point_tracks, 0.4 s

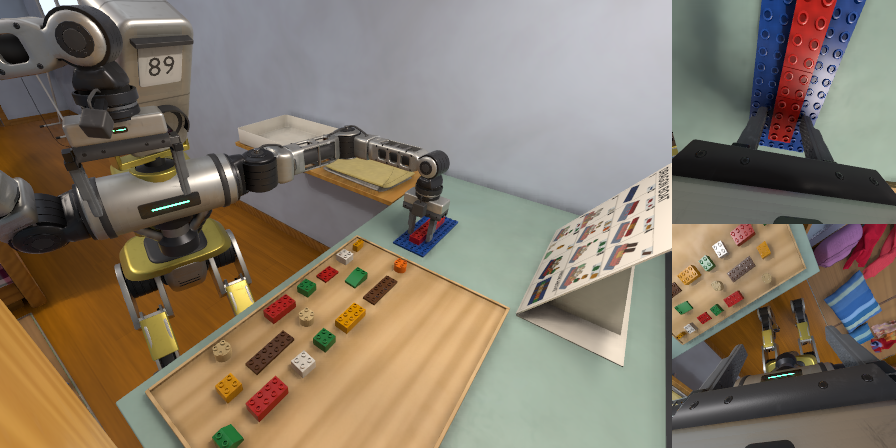R -291 -43 495, -1 83 56, -83 30 -47, 110. L 239 26 934, -1 83 55, 75 37 -54, 46. Base. Camera 563, 1 -83 -56
0: (112.7, 113.8, 0.429)
1: (186.6, 184.1, 0.526)
2: (90.8, 206.8, 0.465)
10: (426.3, 194.8, 0.867)
11: (429.8, 236.7, 0.916)
12: (408.9, 227.6, 0.952)
base: (0.000, 0.000, 0.000)

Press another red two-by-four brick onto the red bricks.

0: (112.9, 113.9, 0.429)
1: (186.7, 184.2, 0.526)
2: (91.0, 206.9, 0.465)
10: (423.3, 185.6, 0.839)
11: (427.1, 229.3, 0.887)
12: (405.7, 220.2, 0.923)
